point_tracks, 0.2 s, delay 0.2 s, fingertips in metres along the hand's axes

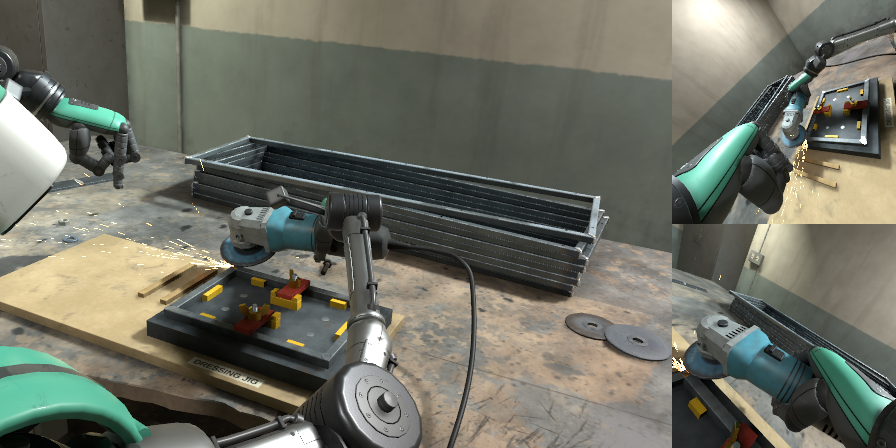R -24 41 1031, -23 68 70, 12 -69 71, 18, tips 17 30 121, 20 70 123, 4 58 121, -12 64 120, -28 69 109. L -326 -65 950, 16 90 41, -93 27 -23, 0, tips 21 -44 80, 18 -45 124, 6 -44 74, -10 -40 66, -23 -38 60. Base. Camera 500, 7 -93 -35
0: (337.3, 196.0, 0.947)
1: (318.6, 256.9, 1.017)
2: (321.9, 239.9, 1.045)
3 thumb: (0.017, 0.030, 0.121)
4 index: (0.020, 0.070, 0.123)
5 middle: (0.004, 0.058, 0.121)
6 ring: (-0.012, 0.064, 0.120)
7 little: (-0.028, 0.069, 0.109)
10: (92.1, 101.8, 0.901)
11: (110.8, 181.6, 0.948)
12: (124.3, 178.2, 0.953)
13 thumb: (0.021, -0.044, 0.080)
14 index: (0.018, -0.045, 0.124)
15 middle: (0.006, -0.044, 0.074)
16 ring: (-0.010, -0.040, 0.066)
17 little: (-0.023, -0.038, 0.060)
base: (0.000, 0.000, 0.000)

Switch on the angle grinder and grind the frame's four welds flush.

0: (337.6, 194.6, 0.941)
1: (319.2, 252.4, 1.016)
2: (321.2, 241.7, 1.033)
3 thumb: (0.018, 0.062, 0.108)
4 index: (0.020, 0.050, 0.118)
7 little: (-0.026, 0.068, 0.109)
10: (91.2, 101.3, 0.899)
11: (110.1, 181.2, 0.947)
12: (123.6, 177.8, 0.951)
14 index: (0.017, -0.047, 0.124)
16 ring: (-0.010, -0.040, 0.067)
base: (0.000, 0.000, 0.001)
